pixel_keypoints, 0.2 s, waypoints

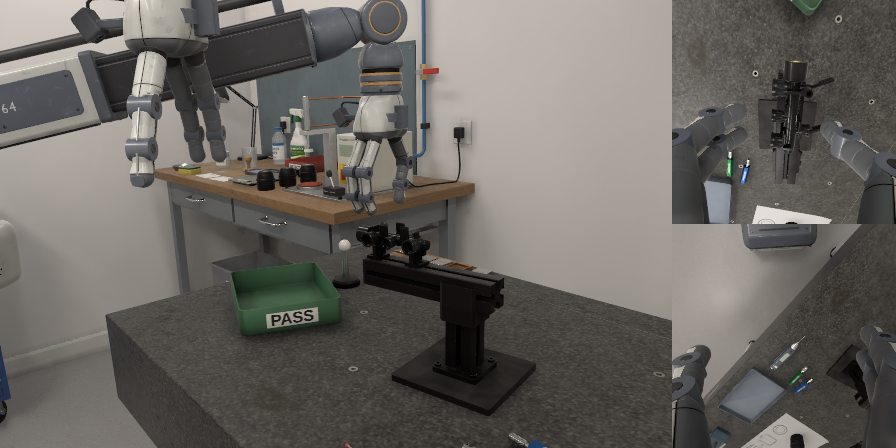R -141 -61 501, 4 97 24, 12 -24 96, 126, tips 0 -75 146, 12 74 147, -12 74 147. L 68 -38 810, 3 97 23, 66 -19 73, 65, tips 0 41 146, 12 -41 147, -12 -41 147. Camera 404, -4 -97 -24

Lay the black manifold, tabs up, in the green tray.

R328188500306414501371385500 L546375512560490505532503519t500491499i500508499m500508499
